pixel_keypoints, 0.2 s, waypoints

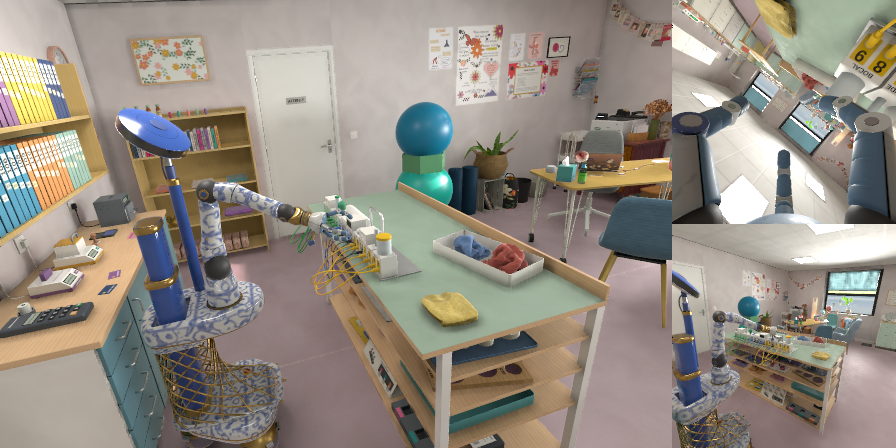R 38 22 1427, 96 26 -13, 19 -22 96, 88, tips 0 -52 146, 45 26 147, -45 26 146. Base. Camera 1660, -8 -93 -36

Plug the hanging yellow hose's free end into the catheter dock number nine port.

done
